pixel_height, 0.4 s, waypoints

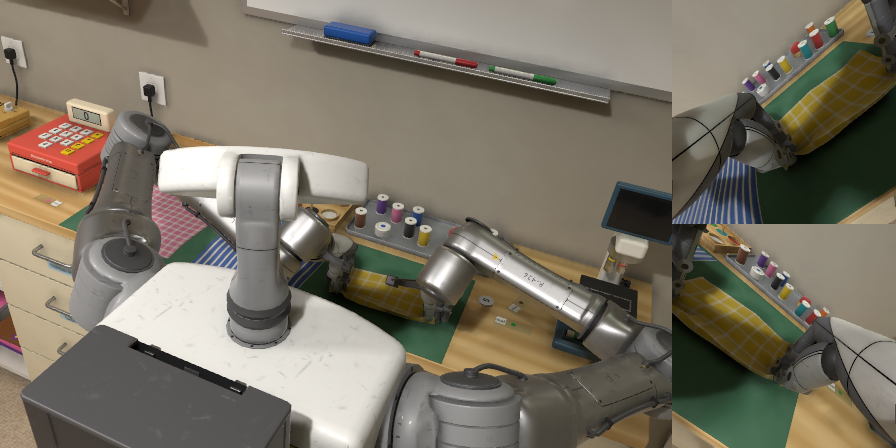R 245 817 907, 3 100 9, 31 -9 95, 0, tips 18 48 134, 26 56 136, 4 51 135, -12 51 131. L 65 818 987, 4 100 8, -49 9 -87, 0, tips 17 -41 136, 25 -54 136, 5 -51 135, -11 -51 132. Base. Camera 851, 4 56 83, 100 -7 0

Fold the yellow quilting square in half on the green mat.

R429315031499500500500t504533482i493477490m501490494 L338284030499500500500t505460480i494522489m501511494r500500500 B500500500
